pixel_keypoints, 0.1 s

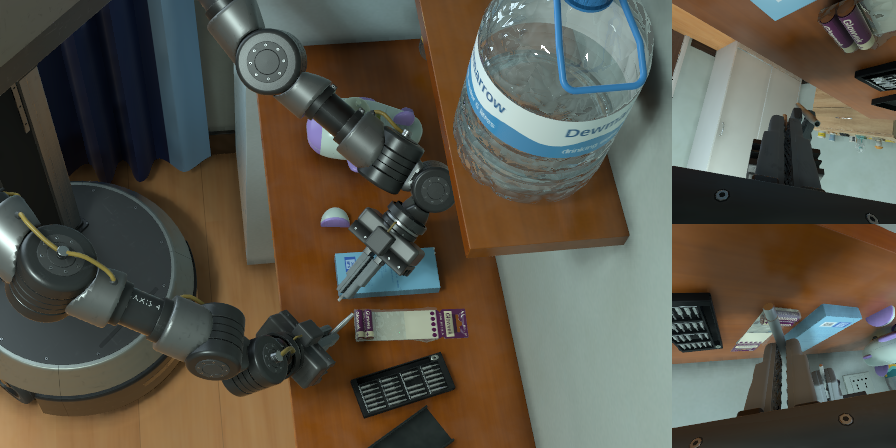R -14 174 1733, 49 -11 87, -67 -68 29, 7. L 19 101 1749, -63 76 16, 71 64 -30, 3. Camera 1691, 7 -47 -88

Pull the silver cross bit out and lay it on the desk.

R463678501500690504493675503 L536530500493614514486602513
